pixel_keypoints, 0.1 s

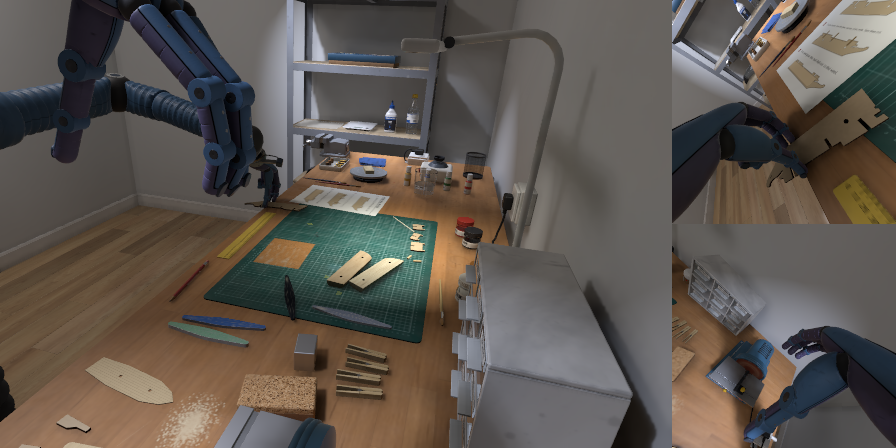R -136 -46 296, -5 92 40, 96 15 -23, 116, tips 15 -27 139, 23 111 142, 6 111 142, -11 111 137. L -221 -76 1362, -5 93 37, -27 35 -90, 37, tips 15 -15 145, 23 -67 142, 7 -67 142, -9 -32 67. Camera 499, 4 -92 -40

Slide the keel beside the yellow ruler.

R281123500231387500395419500 L431410501427469497436459504t500502499i500498500m500498500r500501502
